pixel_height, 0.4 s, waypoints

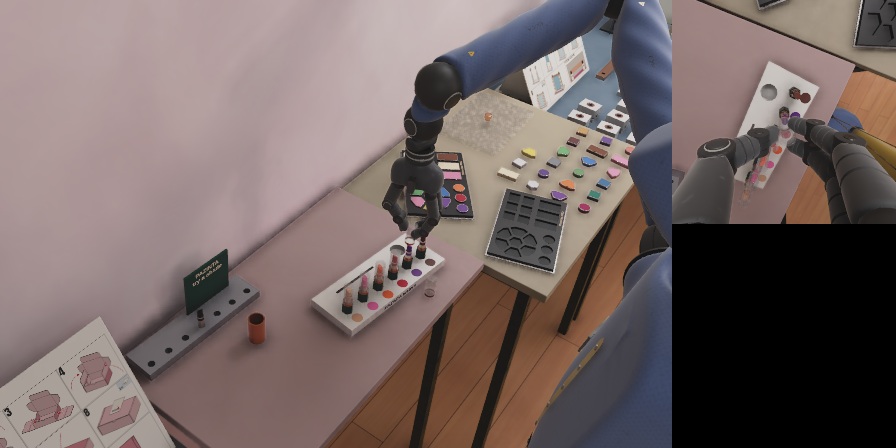R 211 1063 1205, 2 100 -3, 93 -3 -37, 8, tips 0 -16 176, 15 14 178, -15 15 178. Camera 1211, 3 66 75, 100 -4 0

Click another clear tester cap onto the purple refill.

R409231127499500497492t500523489i500481492m500480492
